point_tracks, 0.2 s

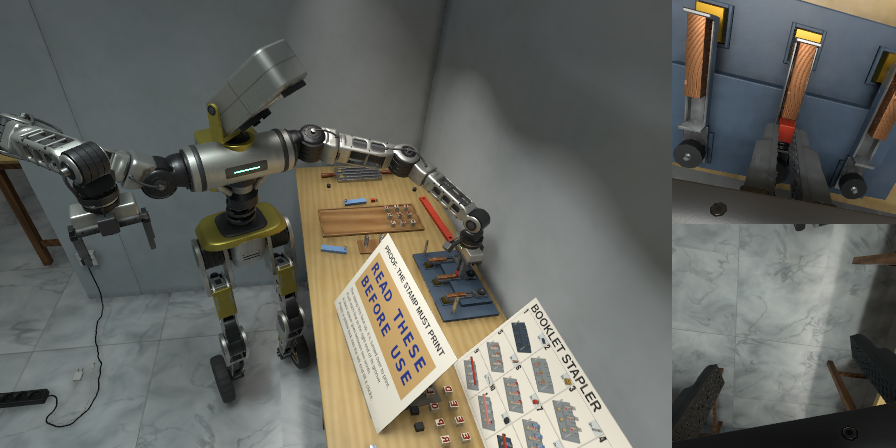R -443 56 847, -4 78 63, 88 -28 39, 110. L 408 153 1346, -4 78 62, -19 -62 76, 12. Base. Camera 1009, 4 -78 -63
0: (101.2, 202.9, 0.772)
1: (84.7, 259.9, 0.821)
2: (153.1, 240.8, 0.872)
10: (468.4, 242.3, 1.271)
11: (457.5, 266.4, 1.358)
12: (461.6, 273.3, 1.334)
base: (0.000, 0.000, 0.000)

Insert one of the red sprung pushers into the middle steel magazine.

0: (101.2, 203.0, 0.772)
1: (84.7, 260.0, 0.821)
2: (153.1, 240.9, 0.872)
10: (468.1, 243.3, 1.273)
11: (457.5, 267.7, 1.359)
12: (461.1, 273.7, 1.338)
